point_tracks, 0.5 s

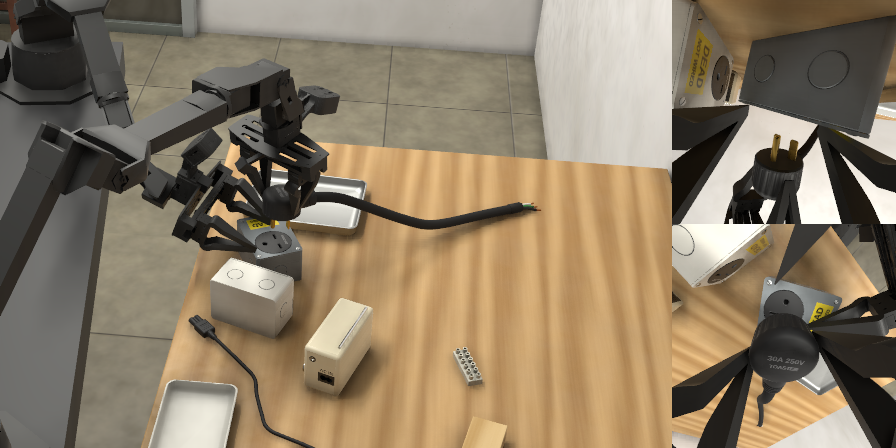R -76 -35 1577, 4 75 66, -77 -40 51, 54. L -112 10 1612, 88 47 -1, 30 -56 77, 66. Camera 1035, 4 -80 -59
0: (274.2, 129.5, 1.498)
1: (300.7, 208.6, 1.558)
2: (261.6, 188.3, 1.595)
10: (183.5, 191.2, 1.613)
11: (267.5, 213.8, 1.645)
12: (246.3, 247.3, 1.578)

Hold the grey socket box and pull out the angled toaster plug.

0: (271.6, 126.7, 1.499)
1: (295.6, 204.4, 1.561)
2: (261.7, 187.1, 1.593)
10: (183.5, 191.3, 1.612)
11: (267.5, 213.8, 1.645)
12: (246.5, 247.4, 1.578)
